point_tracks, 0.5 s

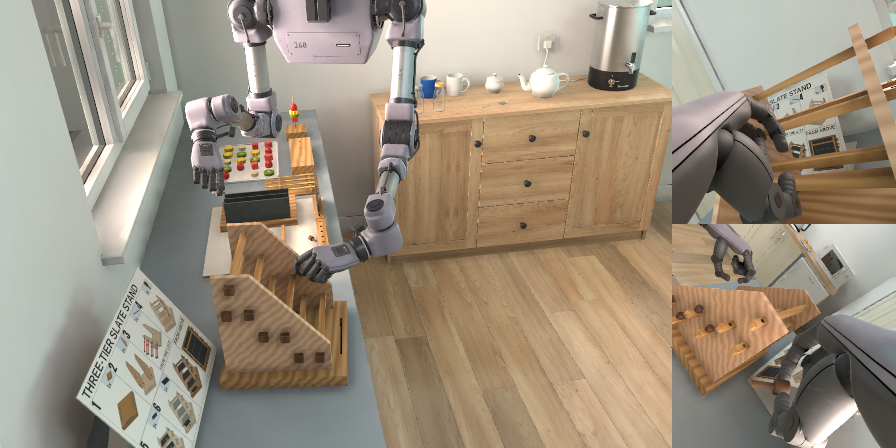R -321 -76 1685, -8 93 35, 35 35 -87, 3, tips 15 33 108, 22 57 110, 5 44 68, -12 41 60, -27 39 55. L -74 136 1558, -59 73 34, 71 26 66, 11, tips 15 -28 108, 22 -65 109, 5 -44 74, -11 -40 66, -27 -38 59. Base. Camera 1083, -6 -86 -50
0: (213.4, 149.6, 1.644)
1: (212.0, 192.7, 1.695)
2: (213.7, 195.5, 1.675)
3: (0.015, 0.033, 0.108)
4: (0.022, 0.057, 0.110)
5: (0.005, 0.044, 0.068)
6: (-0.012, 0.041, 0.060)
7: (-0.027, 0.039, 0.055)
10: (333.5, 243.1, 1.517)
11: (309.1, 280.1, 1.568)
12: (299.8, 277.5, 1.547)
13: (0.015, -0.028, 0.108)
14: (0.022, -0.065, 0.109)
15: (0.005, -0.044, 0.074)
16: (-0.011, -0.040, 0.066)
17: (-0.027, -0.038, 0.059)
base: (0.000, 0.000, 0.000)

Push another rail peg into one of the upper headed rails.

0: (227.5, 160.9, 1.657)
1: (223.0, 206.0, 1.686)
2: (227.1, 207.3, 1.671)
3: (0.016, 0.037, 0.107)
4: (0.021, 0.053, 0.107)
5: (0.005, 0.044, 0.064)
6: (-0.012, 0.042, 0.057)
7: (-0.027, 0.040, 0.052)
10: (333.5, 243.1, 1.516)
11: (309.2, 280.0, 1.567)
12: (299.9, 277.5, 1.547)
14: (0.022, -0.064, 0.109)
16: (-0.011, -0.040, 0.065)
17: (-0.027, -0.037, 0.058)
